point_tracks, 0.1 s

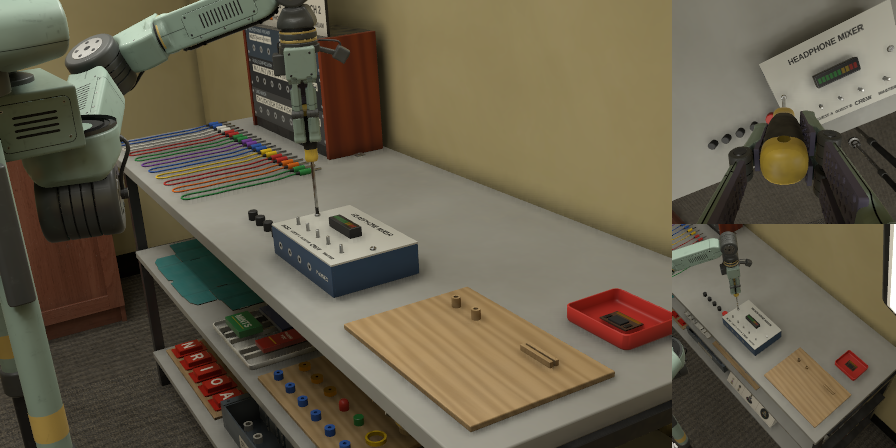R -51 -167 1509, 8 94 34, 3 34 -94, 30. Base. Camera 576, -8 -94 -34
0: (299.6, 59.7, 1.468)
1: (306.2, 124.7, 1.533)
2: (306.1, 131.4, 1.485)
base: (0.000, 0.000, 0.000)

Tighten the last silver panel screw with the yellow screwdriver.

0: (299.5, 60.7, 1.471)
1: (311.3, 126.1, 1.528)
2: (300.5, 131.6, 1.496)
